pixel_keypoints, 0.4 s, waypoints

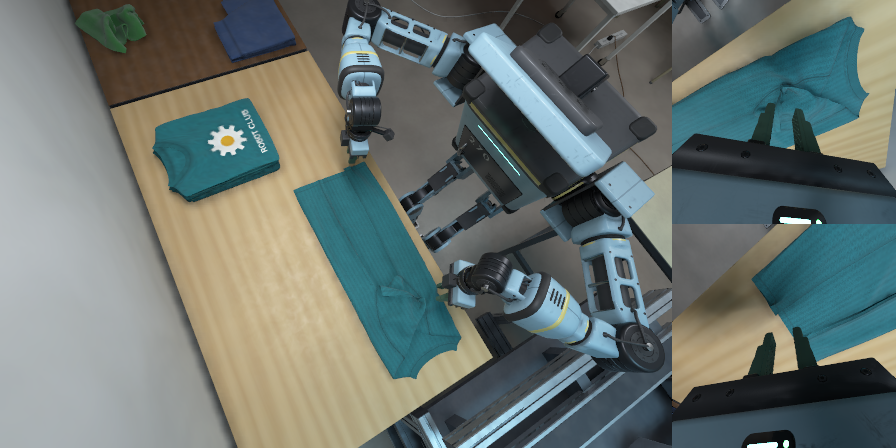R 48 -214 1000, -12 32 94, 12 94 -31, 26. L 294 191 898, -25 39 89, -20 87 -44, 26. Base. Camera 1005, 12 -32 -94

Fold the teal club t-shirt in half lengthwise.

R521362502513387501515406501 L629585501603612501604589501 B515440553
